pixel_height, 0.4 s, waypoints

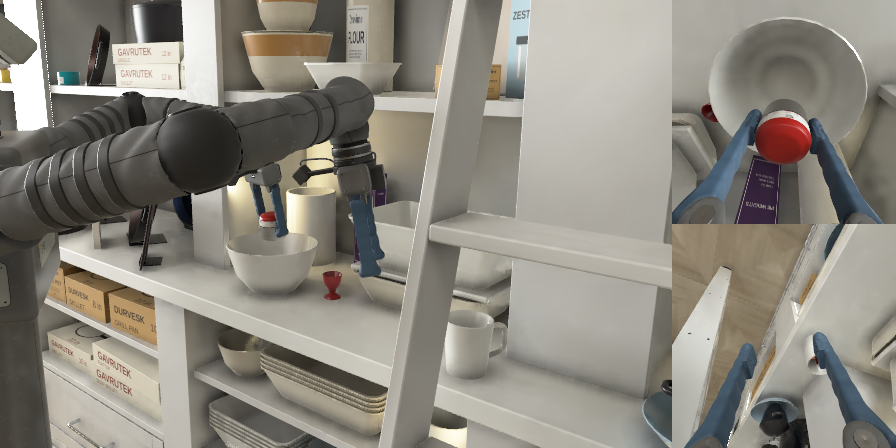R 60 304 1022, 19 98 -3, 13 0 99, 78. L -154 377 1543, 17 98 12, -61 0 79, 61. Camera 534, 0 23 97, 100 0 0

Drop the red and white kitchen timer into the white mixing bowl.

R371258230 L272248101497500504487
